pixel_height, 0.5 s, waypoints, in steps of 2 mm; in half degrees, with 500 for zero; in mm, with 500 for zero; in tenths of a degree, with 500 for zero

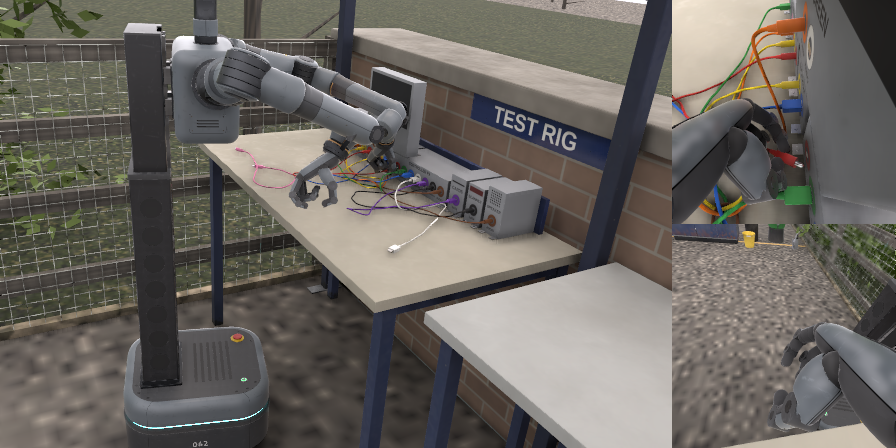R -10 577 1363, 15 88 -45, -99 15 -4, 18, tips 17 23 108, 26 71 109, 6 44 75, -13 40 67. L 233 696 2008, 52 84 13, 68 -32 -65, 0, tips 10 -38 106, 25 -54 109, 6 -45 64, -14 -43 57. Base. Camera 1568, 3 41 91, 100 -7 0

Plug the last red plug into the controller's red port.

R315208495500500500501t500500500i500500500m500500500r500500500 L387171435500499501501t509491496i499510494m500500499r500500500 B500500500
